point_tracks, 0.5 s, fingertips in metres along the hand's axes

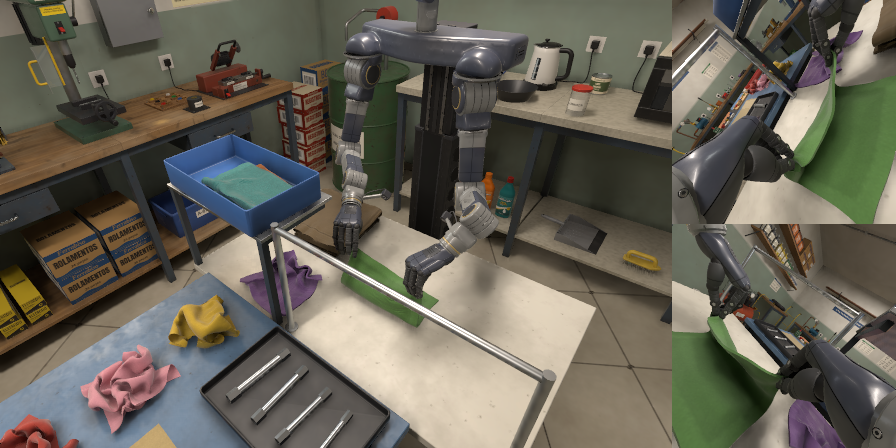R 48 81 1145, -4 100 7, -15 7 -99, 0, tips 15 48 124, 22 54 127, 5 42 123, -12 47 122, -28 49 109. L 202 167 1025, -13 89 43, 97 3 23, 0, tips 16 -40 125, 22 -54 127, 2 -49 125, -13 -47 121, -28 -49 110. Base. Camera 845, -5 -81 -58
0: (353.5, 209.4, 1.137)
1: (351.9, 250.5, 1.155)
2: (351.2, 251.5, 1.135)
3 thumb: (0.015, 0.048, 0.124)
4 index: (0.022, 0.054, 0.127)
5 middle: (0.005, 0.042, 0.123)
6 ring: (-0.012, 0.047, 0.122)
7 little: (-0.028, 0.049, 0.109)
10: (423.7, 247.3, 0.974)
11: (416.8, 287.7, 1.028)
12: (409.6, 287.7, 1.023)
13 thumb: (0.016, -0.040, 0.125)
14 index: (0.022, -0.054, 0.127)
15 middle: (0.002, -0.049, 0.125)
16 ring: (-0.013, -0.047, 0.121)
17 little: (-0.028, -0.049, 0.110)
base: (0.000, 0.000, 0.000)

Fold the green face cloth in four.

0: (360.8, 211.4, 1.185)
1: (359.2, 251.5, 1.192)
2: (358.8, 251.8, 1.172)
3 thumb: (0.020, 0.085, 0.102)
4 index: (0.018, 0.025, 0.112)
5 middle: (0.005, 0.036, 0.119)
10: (429.4, 249.0, 1.003)
11: (422.9, 287.6, 1.059)
12: (415.9, 287.7, 1.055)
13 thumb: (0.021, -0.082, 0.100)
14 index: (0.019, -0.028, 0.114)
15 middle: (0.005, -0.040, 0.120)
17 little: (-0.028, -0.050, 0.110)
